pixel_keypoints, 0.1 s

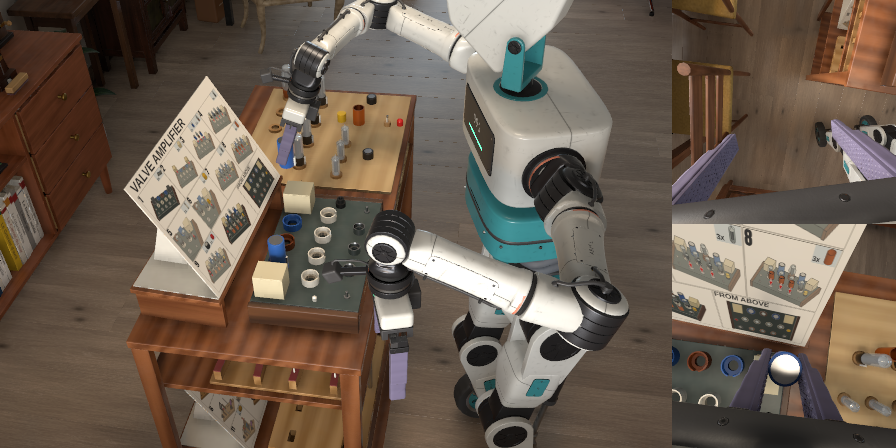R -119 -162 1798, -27 69 67, 18 -65 74, 35. L 86 215 1259, 4 76 65, -13 -64 76, 128. Base. Camera 1233, -4 -76 -65

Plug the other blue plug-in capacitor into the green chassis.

R461353478446424481450406477 L552621500544647500560752500 B500500500
